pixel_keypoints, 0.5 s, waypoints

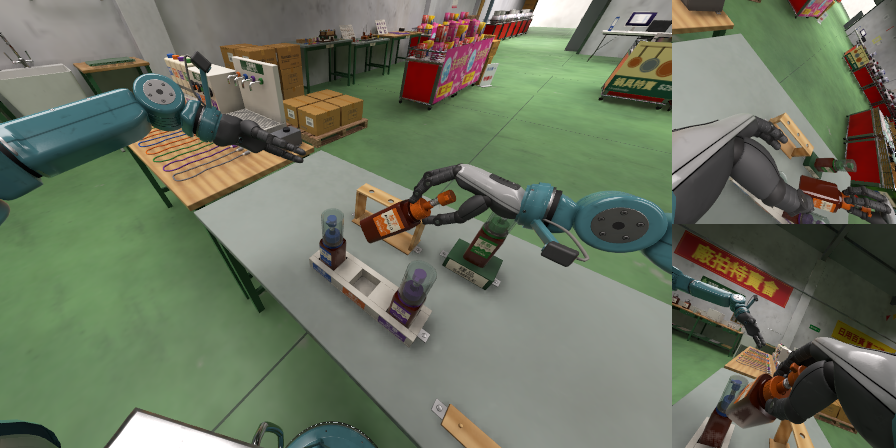R 158 -31 404, -63 34 70, -41 -91 7, 27, tips 15 24 124, 25 66 126, 6 66 125. L -93 -150 454, 91 38 -14, -18 7 -98, 80, tips 15 1 125, 24 -94 125, 7 -95 126. Base. Head 12 45. Camera 1343, 0 -71 -70

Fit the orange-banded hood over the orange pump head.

R686454541600483494598456480t503527492i497486495m500489496 L403360499444379507462396493t500500500i500500500m500500500
